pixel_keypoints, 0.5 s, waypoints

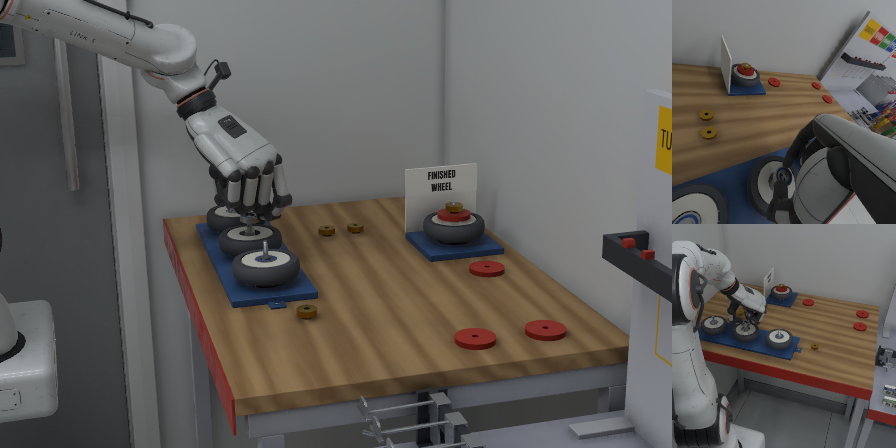R -138 -9 1764, 1 88 47, 83 26 -49, 13, tips 25 42 155, 25 87 157, 9 64 89, -15 60 80, -31 60 73. Base. Camera 590, -2 -95 -30

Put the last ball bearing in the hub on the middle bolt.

R411409504409505503419510507t500508497i501492496m500500500r500500500l501500500 B500500500
